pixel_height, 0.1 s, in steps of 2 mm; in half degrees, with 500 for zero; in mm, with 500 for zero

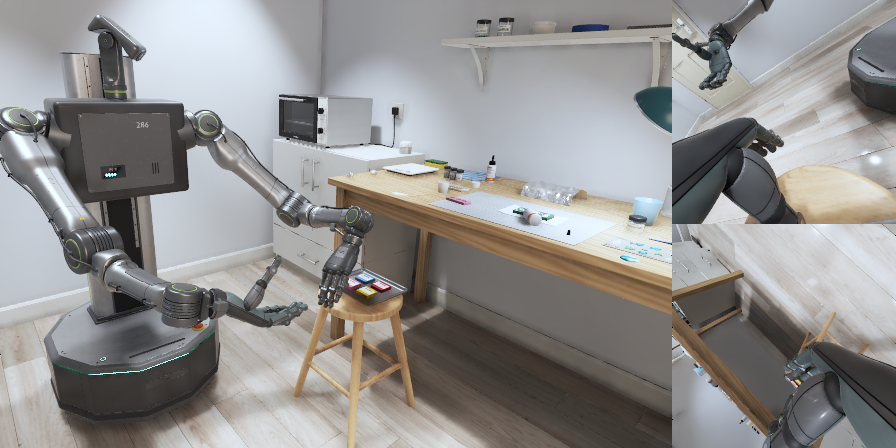R -93 461 920, 67 -38 63, 42 90 9, 114, tips 18 -13 147, 25 124 148, 5 125 149, -15 125 145, -33 123 122. L 23 644 1254, 4 100 6, 56 -7 83, 114, tips 18 13 147, 25 -124 148, 5 -125 149, -15 -125 145, -33 -123 122. Camera 1135, 1 31 95, 100 -4 0

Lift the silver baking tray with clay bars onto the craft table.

R288285337t500500500r500500500 L335292243
